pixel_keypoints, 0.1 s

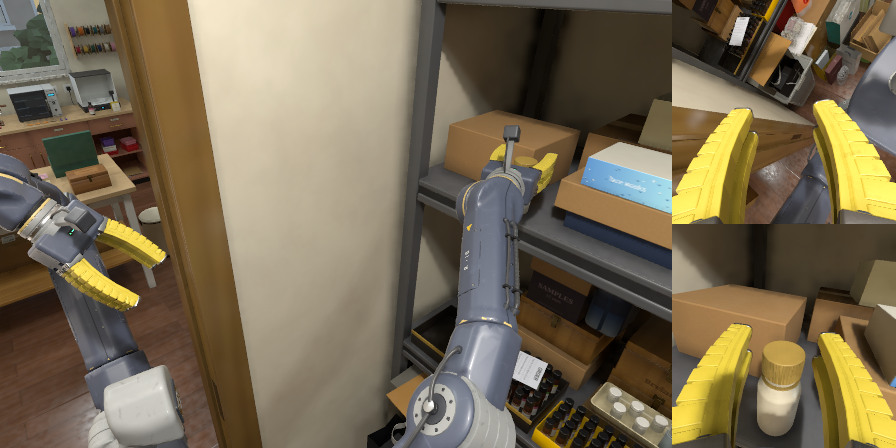R 388 -131 864, 58 -43 69, 82 28 -50, 67. L -307 92 680, 68 59 45, -24 75 -62, 61. Camera 2038, -1 -86 -51

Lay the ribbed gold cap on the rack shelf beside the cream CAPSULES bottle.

R671431497669394495710406499 L238521500296615502320556498
